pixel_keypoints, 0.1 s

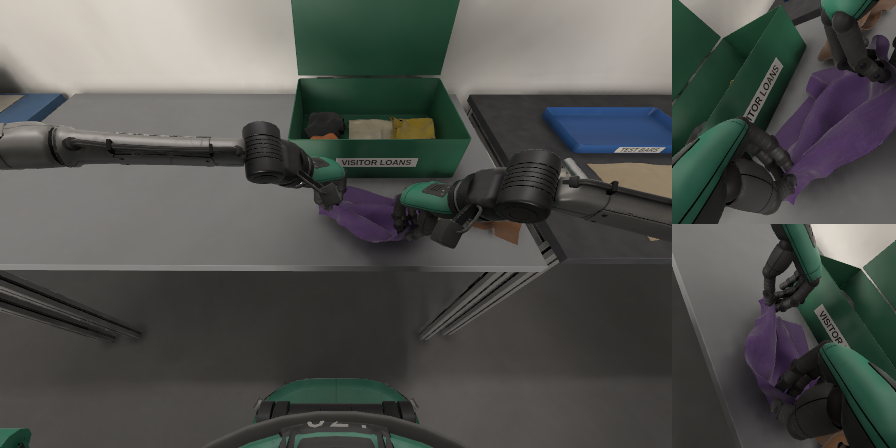R 136 16 482, -1 60 80, -60 -64 48, 0, tips 17 42 122, 21 58 125, 4 57 125, -13 53 121, -28 55 110. L -12 -41 536, 2 56 83, -66 63 -41, 0, tips 16 -43 122, 21 -56 125, 4 -56 125, -13 -53 122, -28 -55 109. Base. Head 0 46. Camera 473, 0 -59 -81

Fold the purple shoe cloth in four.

R588423443571503456566495451t500507498i499493497m500497499r500501500l500500500 L483386438483464448490454449t500493498i499505498m500502499r500501500l500501500 B500500500 E500499
